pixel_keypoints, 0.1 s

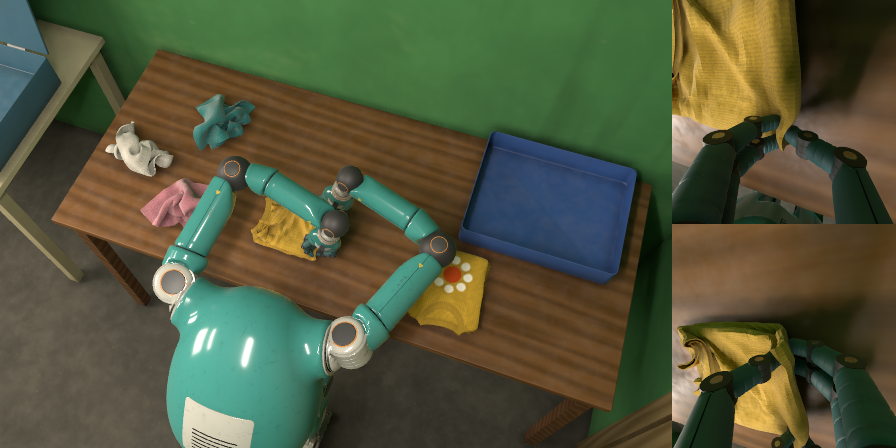R -20 -37 1969, -24 35 91, 90 43 7, 3, tips 0 -9 142, 12 11 144, -12 11 145. L -56 81 1913, -24 35 91, 91 41 8, 1, tips 0 8 142, 12 -11 145, -12 -9 145. Base. Camera 1775, -3 -46 -89

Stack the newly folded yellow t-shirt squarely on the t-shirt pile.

R500451491489474492494478492t500516492i500486494m500485494 L487514491481537491476535492t500483491i500515493m500514494 B500500500
